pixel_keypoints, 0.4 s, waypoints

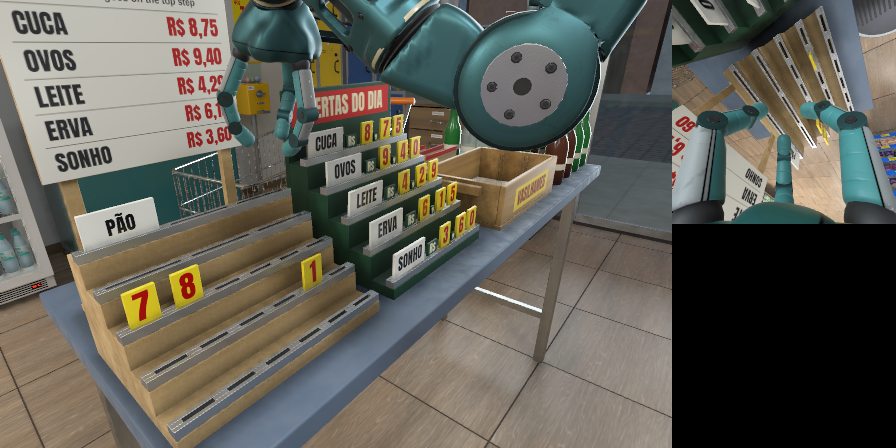R -79 -111 500, -13 85 52, -23 48 -85, 45, tips 0 -31 153, 27 15 153, -26 15 152. Camera 354, -3 -92 -38

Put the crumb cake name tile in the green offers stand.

R433212442437363457416390444t500500500i500500500m500500500
